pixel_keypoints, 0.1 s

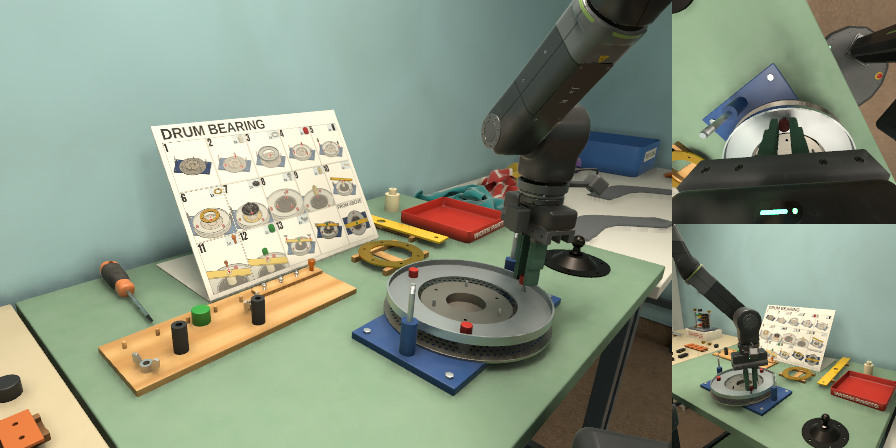R 297 78 741, -3 94 34, 25 34 -91, 15. Base. Camera 1239, 2 -94 -34

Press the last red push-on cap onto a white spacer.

R700468502683573493691582511 B500500500
